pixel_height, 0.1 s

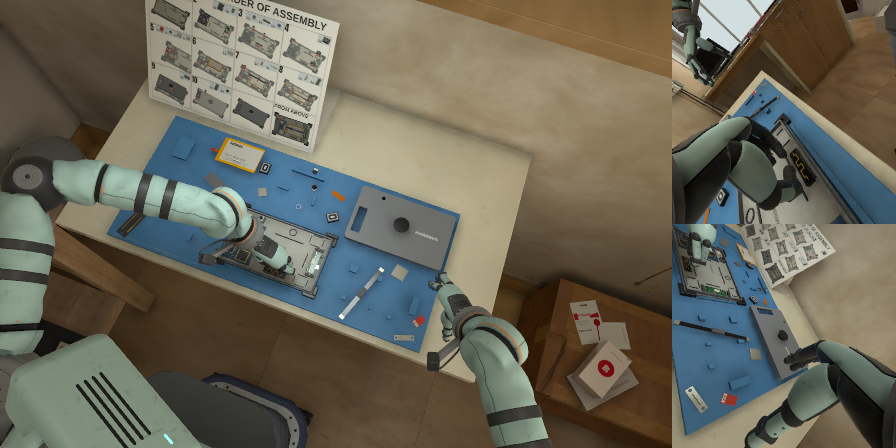R 219 872 177, 0 100 -1, -15 1 99, 81, tips 13 -10 103, 18 89 104, 3 90 105. L -91 968 281, 0 100 0, -93 0 37, 5, tips 15 -27 90, 15 -52 92, 5 -36 62. Base. Camera 996, 3 93 36, 100 -3 0

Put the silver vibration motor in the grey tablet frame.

R439309123t500500500i500500500 L277258034500500500502t500502500i500500500m500500500
